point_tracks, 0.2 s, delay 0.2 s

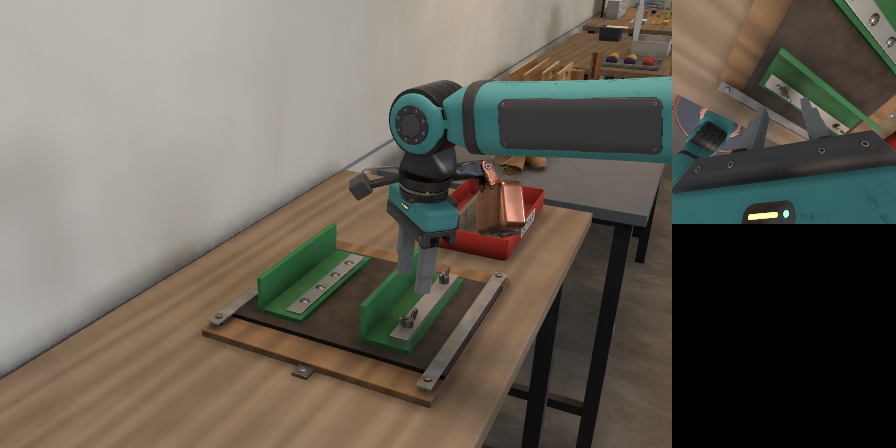R 107 70 964, -5 90 43, -36 -42 83, 45. Camera 1402, 1 -92 -39
0: (422.1, 193.9, 0.912)
1: (423.8, 285.9, 0.936)
2: (402.3, 262.9, 0.991)

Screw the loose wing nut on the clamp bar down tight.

0: (464.6, 156.2, 0.853)
1: (450.7, 247.7, 0.904)
2: (414.9, 219.0, 0.937)
